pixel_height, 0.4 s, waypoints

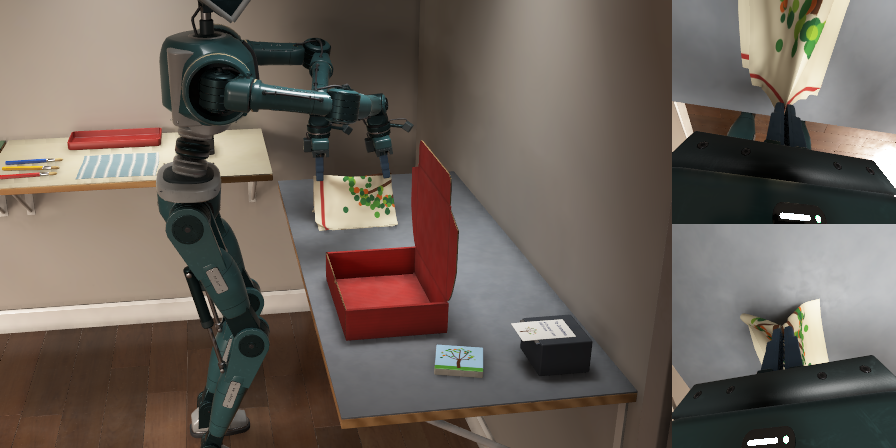R 141 860 2501, 17 99 3, 11 1 -99, 4. L -52 860 2479, 0 100 -1, 10 -1 -100, 3. Base. Camera 996, 0 38 93, 100 1 0

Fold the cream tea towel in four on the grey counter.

R379155200505540505501 L313150201501541500503 B500500500
